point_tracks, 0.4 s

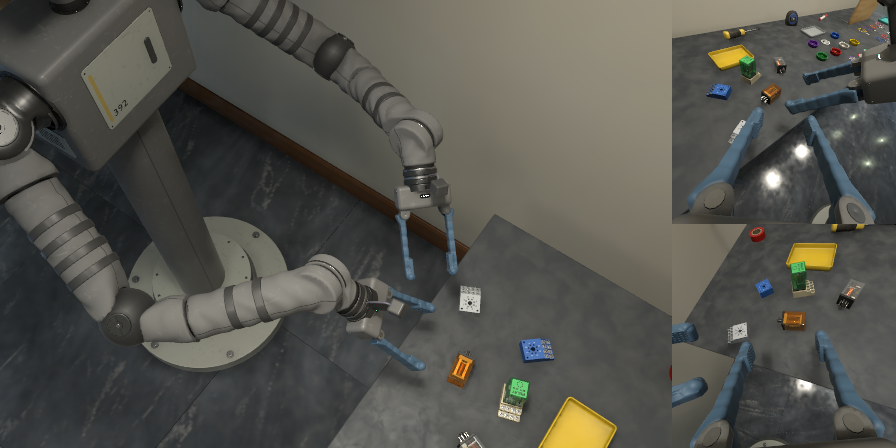R 156 207 1270, 72 43 54, -22 88 -41, 96. L 178 84 1290, 12 99 10, -99 13 -4, 64. Camera 1323, -3 -47 -88
0: (374.4, 311.4, 1.205)
1: (424.4, 305.6, 1.294)
2: (413.8, 365.2, 1.246)
10: (422.7, 204.7, 1.279)
11: (407.8, 270.8, 1.289)
12: (451.6, 265.0, 1.292)

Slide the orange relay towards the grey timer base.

0: (408.7, 318.8, 1.249)
1: (462.4, 327.0, 1.319)
2: (439.1, 380.6, 1.271)
10: (424.8, 208.2, 1.281)
11: (410.6, 274.2, 1.291)
12: (454.3, 268.0, 1.294)
